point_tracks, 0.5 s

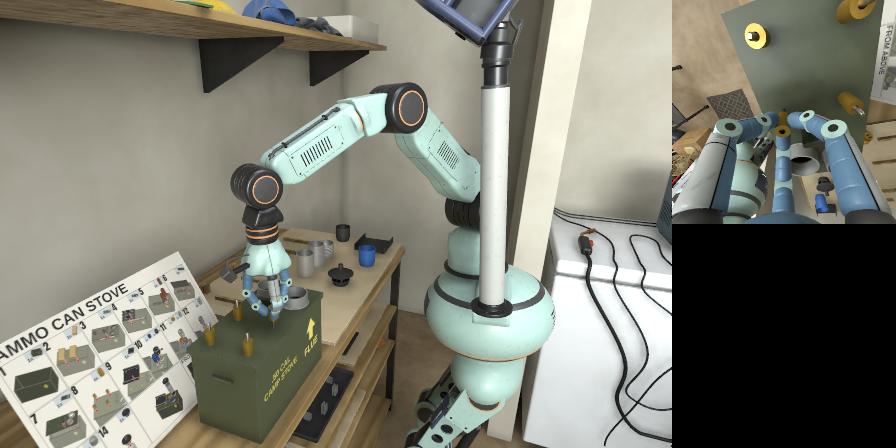R -127 168 832, 6 94 34, -40 -30 87, 12, tips 0 -15 146, 12 7 146, -13 7 146. Base. Camera 659, 0 -94 -34
0: (264.0, 252.5, 0.791)
1: (273.1, 311.8, 0.818)
2: (268.8, 304.1, 0.846)
3: (0.000, -0.015, 0.146)
4: (0.012, 0.007, 0.146)
5: (-0.013, 0.007, 0.146)
base: (0.000, 0.000, 0.000)

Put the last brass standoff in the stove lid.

0: (264.5, 258.2, 0.795)
1: (272.7, 315.5, 0.828)
2: (270.0, 310.6, 0.845)
3: (0.000, -0.007, 0.142)
4: (0.004, 0.001, 0.142)
5: (-0.006, 0.001, 0.142)
